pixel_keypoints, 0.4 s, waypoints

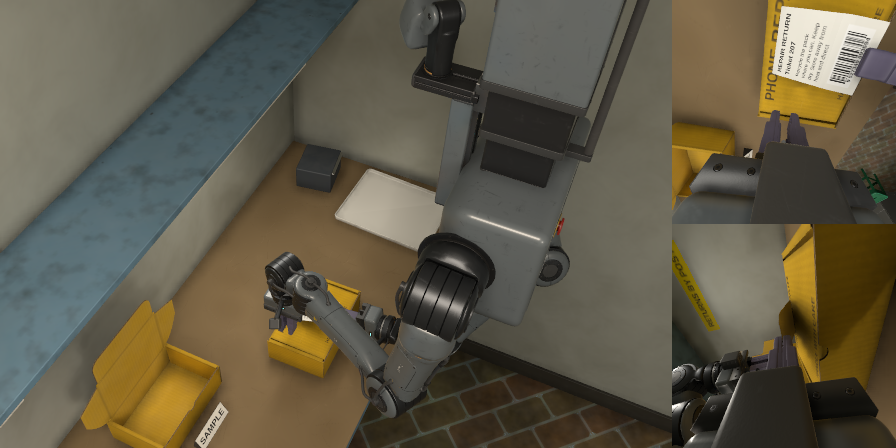R -5 222 1811, -91 -22 36, 11 71 70, 0. L -116 245 1765, -2 67 74, 92 31 -26, 14. Base. Camera 1603, 2 -67 -74

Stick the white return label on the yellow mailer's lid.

R543662510498636506499646509 L462576535468624533456617533
